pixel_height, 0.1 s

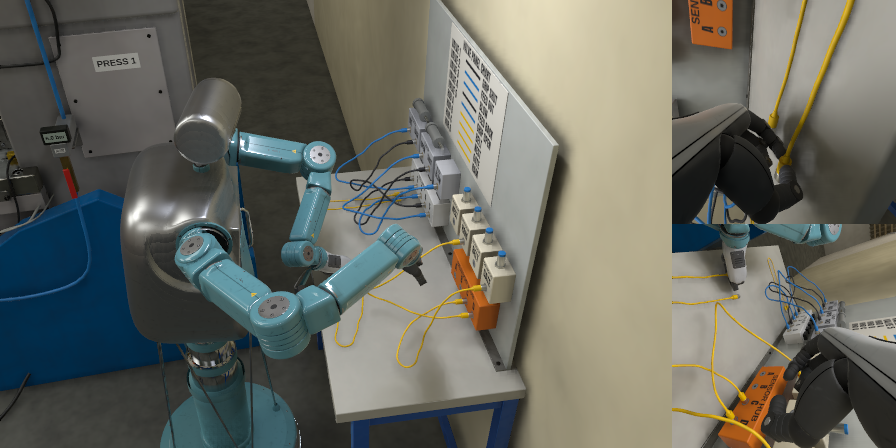R 169 980 1086, 49 87 7, -15 0 99, 12, tips 17 28 106, 18 66 107, 6 43 74. L -18 1239 1384, -1 79 61, -100 0 -1, 2, tips 18 -35 106, 19 -59 107, 7 -44 70. Base. Camera 1245, -1 61 79, 100 2 0

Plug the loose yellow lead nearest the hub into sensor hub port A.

R420273265500500500501t500500500i500500500m499500500 L338265035500500500498t501489494i501511494m500500497 B500500500
